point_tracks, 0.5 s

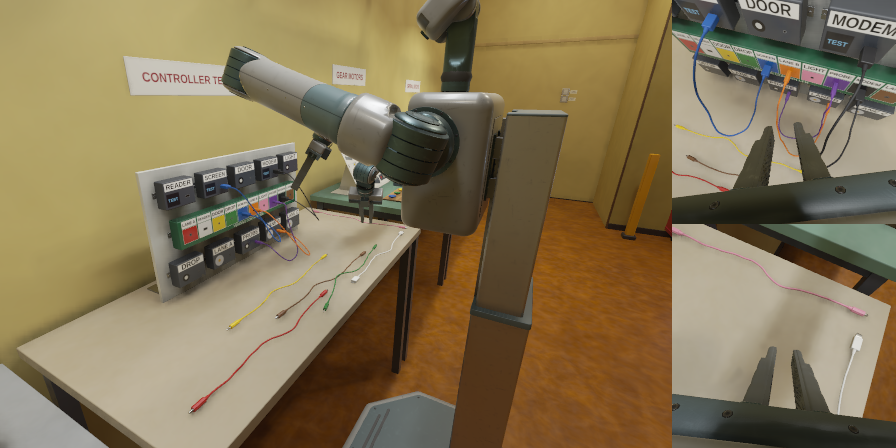R 128 -19 1440, 9 64 76, 98 7 -18, 23. L -131 -131 1149, -50 80 33, 4 -36 93, 30. Base. Camera 564, 1 -94 -35
0: (365.0, 198.4, 1.348)
1: (360.6, 218.0, 1.444)
2: (370.8, 218.7, 1.436)
10: (312.9, 152.2, 1.109)
11: (296.5, 181.7, 1.172)
12: (294.3, 185.4, 1.125)
base: (0.000, 0.000, 0.000)

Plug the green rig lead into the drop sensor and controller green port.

0: (366.5, 202.0, 1.314)
1: (363.6, 221.9, 1.410)
2: (373.9, 223.0, 1.398)
10: (323.6, 187.1, 1.056)
11: (303.5, 219.8, 1.086)
12: (308.6, 224.1, 1.050)
